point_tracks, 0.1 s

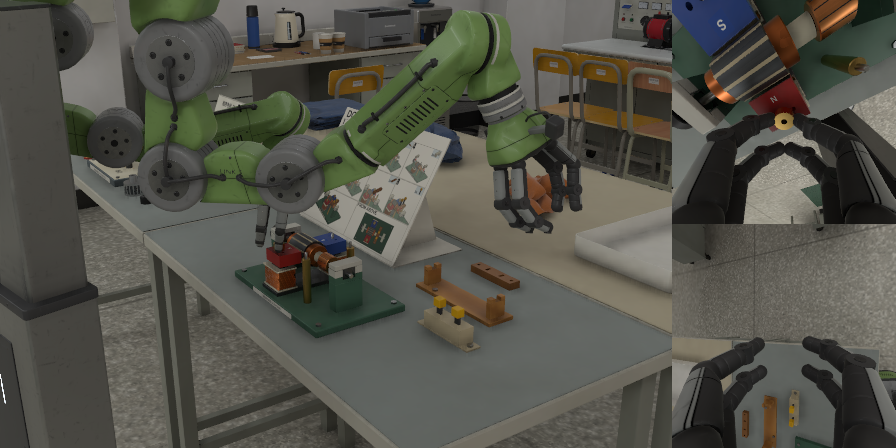R 292 -15 1103, 45 87 23, -77 50 -39, 41, tips 19 -29 147, 18 29 147, -18 29 147, -18 -29 147. L -130 34 1594, -14 93 34, -1 34 -94, 16, tips 19 16 146, 18 -16 147, -18 -6 144, -18 8 144. Base. Camera 1488, -2 -94 -34
0: (514.7, 133.4, 1.076)
1: (564.5, 201.0, 1.115)
2: (534.3, 223.3, 1.091)
3: (0.019, -0.029, 0.147)
4: (0.018, 0.029, 0.147)
5: (-0.018, 0.029, 0.147)
6: (-0.018, -0.029, 0.147)
10: (275.8, 182.4, 1.553)
11: (268.2, 243.6, 1.577)
12: (269.9, 237.0, 1.611)
13: (0.019, 0.016, 0.146)
14: (0.018, -0.016, 0.147)
15: (-0.018, -0.006, 0.144)
16: (-0.018, 0.008, 0.144)
base: (0.000, 0.000, 0.000)

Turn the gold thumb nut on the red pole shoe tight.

0: (514.8, 133.4, 1.076)
1: (564.6, 201.0, 1.115)
2: (534.3, 223.4, 1.091)
3: (0.019, -0.028, 0.147)
10: (275.9, 182.5, 1.553)
11: (267.8, 240.3, 1.594)
12: (273.5, 237.0, 1.611)
13: (0.019, 0.001, 0.140)
14: (0.018, 0.004, 0.138)
15: (-0.018, 0.007, 0.137)
16: (-0.018, -0.004, 0.138)
